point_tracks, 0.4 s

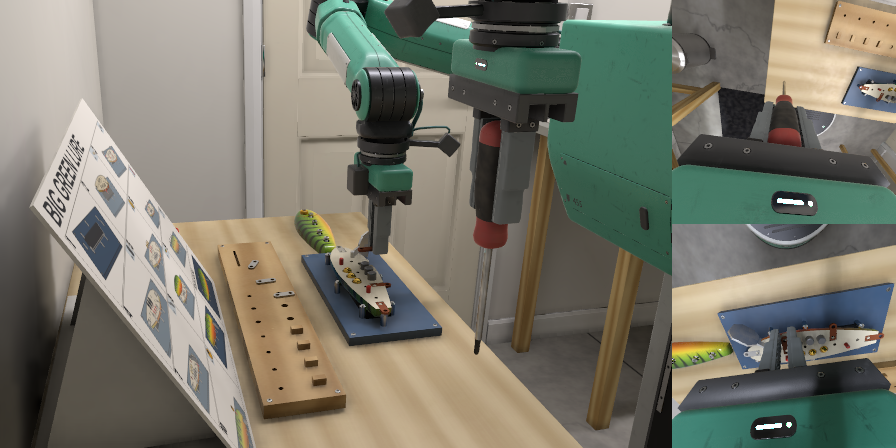R 60 27 928, -3 94 34, 28 33 -90, 10. L 128 -19 526, -3 94 34, -26 -33 90, 29. Base. Camera 387, 3 -94 -34
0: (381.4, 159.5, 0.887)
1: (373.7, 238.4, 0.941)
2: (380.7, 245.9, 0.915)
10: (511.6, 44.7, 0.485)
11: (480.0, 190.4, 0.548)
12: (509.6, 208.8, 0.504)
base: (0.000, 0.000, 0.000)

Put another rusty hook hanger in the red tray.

0: (325.5, 142.3, 0.901)
1: (316.9, 222.1, 0.950)
2: (330.8, 226.6, 0.934)
10: (511.8, 44.0, 0.486)
11: (483.0, 191.6, 0.544)
12: (506.4, 206.1, 0.509)
